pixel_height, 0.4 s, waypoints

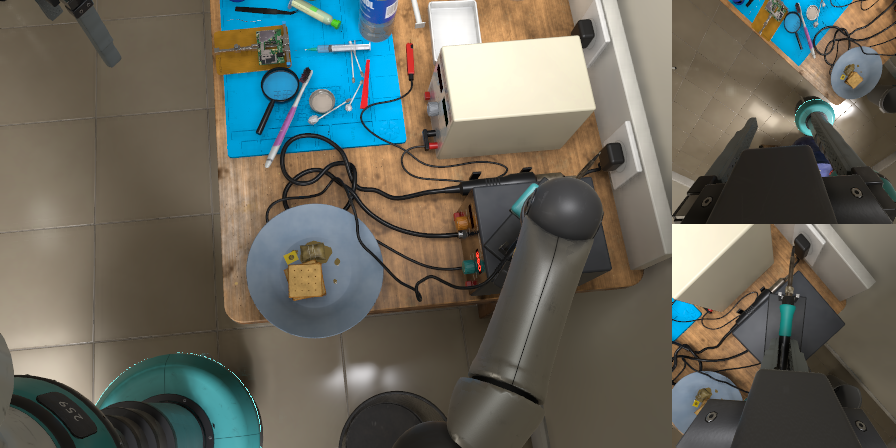R 272 797 232, 21 95 23, 74 0 -67, 15. L -271 600 391, 0 100 0, 77 0 -64, 80. Camera 984, 1 96 28, 100 -1 0

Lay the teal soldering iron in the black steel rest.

R532228166500500499486 L079030384
